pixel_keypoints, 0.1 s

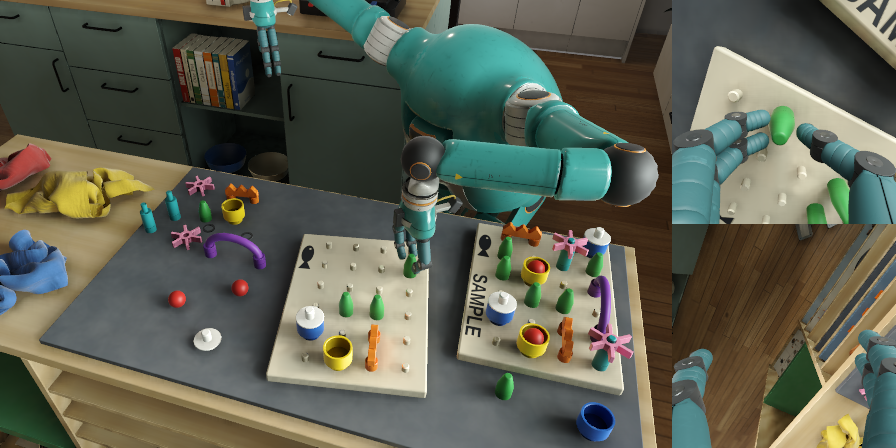R -173 -419 1423, 2 76 64, 28 62 -74, 126, tips 0 -75 146, 12 74 147, -12 74 147. L 143 67 1056, 1 73 69, 28 65 -70, 23, tips 0 20 144, 12 -20 145, -12 -21 145. Base. Camera 1661, -2 -76 -65

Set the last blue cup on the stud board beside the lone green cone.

R426180500 L582460478584554469569514489t500516501i500485501m500487501
